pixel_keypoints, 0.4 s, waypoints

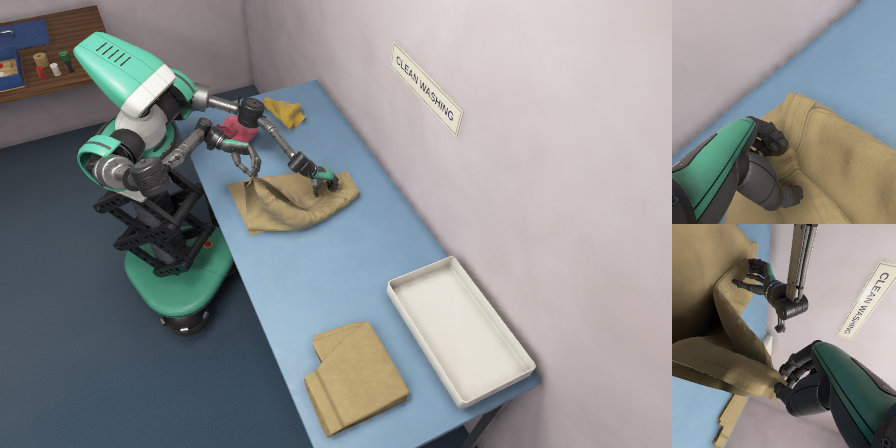R -295 -175 1769, 37 92 -14, 90 -32 29, 0, tips 18 46 121, 22 62 126, 4 59 126, -12 53 122, -27 55 110. L -43 -129 2040, -2 63 77, -88 36 -32, 57, tips 15 -11 124, 21 -83 125, 4 -83 125, -13 -83 121, -28 -85 109. Base. Camera 2320, 2 -63 -77

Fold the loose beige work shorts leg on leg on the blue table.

R403377500t501524487i498477491m501491495r500500500l500500500 L488419500479457499498445501t500500500i500500500m500500500r500500500l500501500
